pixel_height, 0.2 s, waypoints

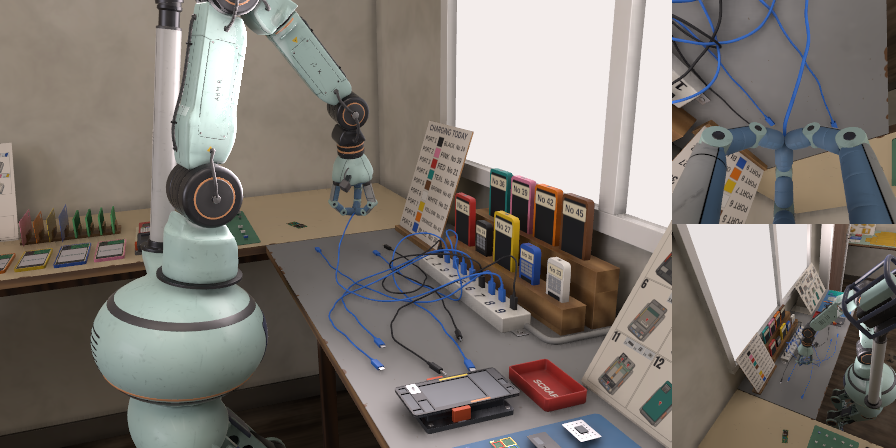R 29 383 1362, 4 97 22, -75 -12 65, 1, tips 0 -9 132, 8 6 132, -7 4 130. Base. Camera 515, -1 29 96, 100 4 0

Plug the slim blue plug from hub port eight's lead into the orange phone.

R355205151500500500499t500502499i496497498m501499500
